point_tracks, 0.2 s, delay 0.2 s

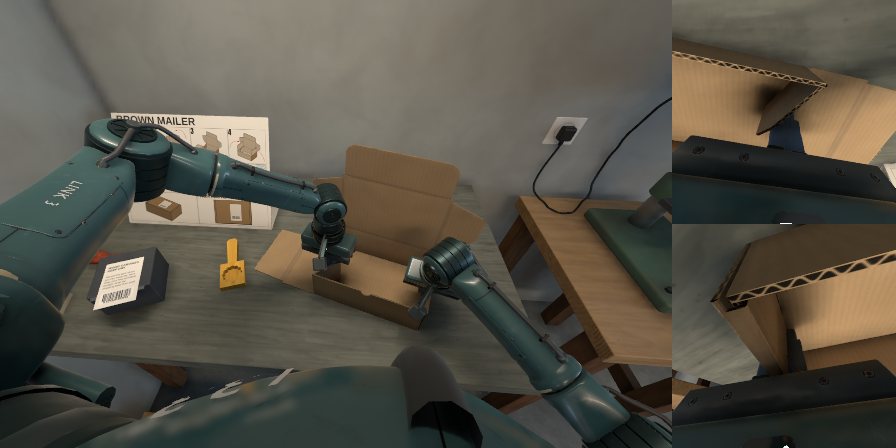R 207 148 642, 12 43 90, -93 -27 26, 9. L -16 108 670, 0 70 72, -92 -28 27, 0. Base. Head 15 46. Camera 588, 0 -70 -72
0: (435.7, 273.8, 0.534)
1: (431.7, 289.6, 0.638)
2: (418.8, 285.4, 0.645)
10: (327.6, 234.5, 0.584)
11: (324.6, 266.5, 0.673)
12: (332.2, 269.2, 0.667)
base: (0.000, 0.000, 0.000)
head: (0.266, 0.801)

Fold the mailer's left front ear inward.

0: (435.4, 274.6, 0.536)
1: (431.1, 290.2, 0.640)
2: (419.1, 286.2, 0.647)
10: (316.2, 230.8, 0.591)
11: (314.7, 262.9, 0.680)
12: (322.1, 265.7, 0.674)
